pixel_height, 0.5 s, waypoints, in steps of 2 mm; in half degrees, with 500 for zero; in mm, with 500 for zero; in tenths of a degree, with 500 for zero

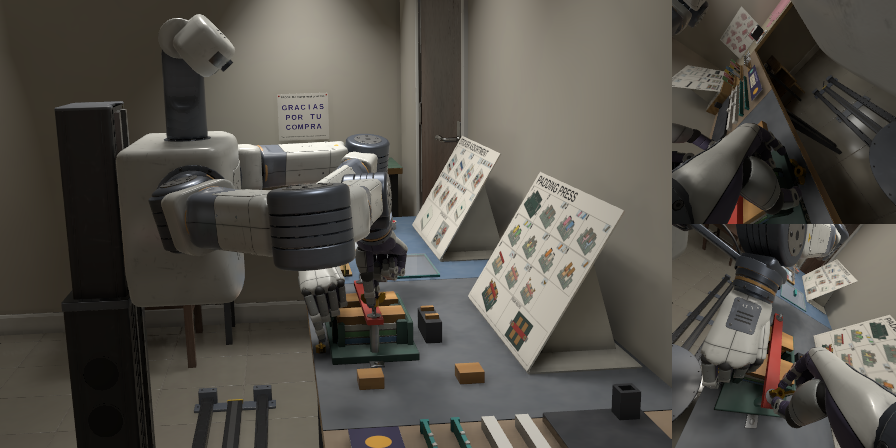R 51 417 1350, 0 100 0, 25 0 97, 5, tips 16 33 124, 15 60 126, 6 45 62, -10 43 56, -22 41 51. L -42 483 1391, 14 99 1, -9 0 100, 33, tips 15 -14 124, 15 -80 125, 6 -44 74, -10 -40 66, -22 -39 60. Base. Camera 1328, -1 21 98, 100 3 0

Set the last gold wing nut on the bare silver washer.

R373299454500500500495t501508498i502492497m500500501r500499500l500500500 L319327422500500500499t500500500i500501500m500500500r500500500l500500500 B500500500
